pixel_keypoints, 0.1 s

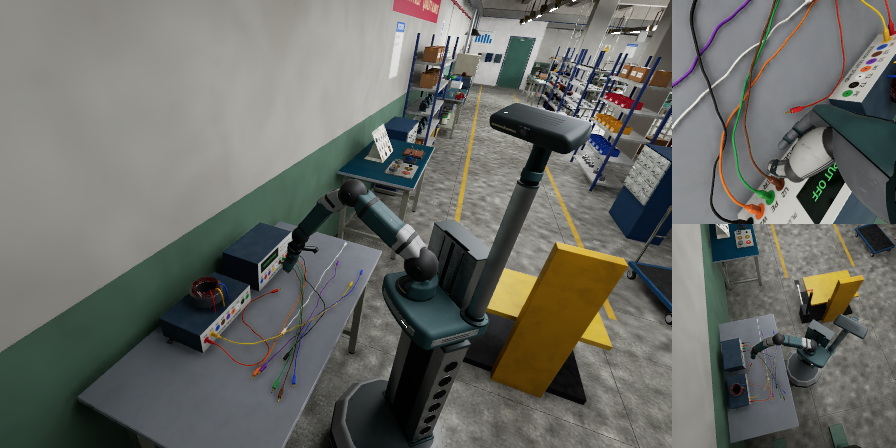R -210 200 1603, -5 25 97, -55 80 -23, 10, tips 15 29 124, 15 65 125, 7 44 74. Base. Camera 1108, 8 -86 -51

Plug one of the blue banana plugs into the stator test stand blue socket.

R452567462459569464453580462t500497500i499502500m500500500 B500500500
